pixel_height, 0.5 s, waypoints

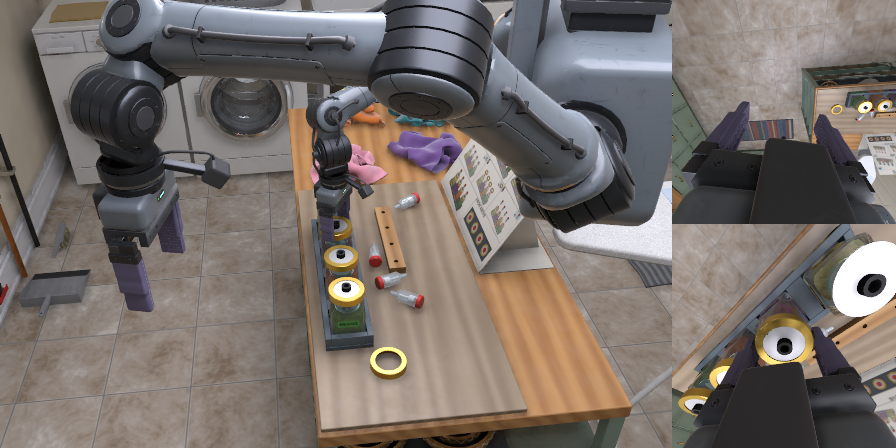R -28 977 1319, 0 100 1, 43 -1 90, 76. L -224 515 616, 0 100 0, 16 0 99, 94. Base. Camera 1121, -2 59 81, 100 3 0

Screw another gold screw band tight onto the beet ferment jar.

R335225144500532500490 L156269607
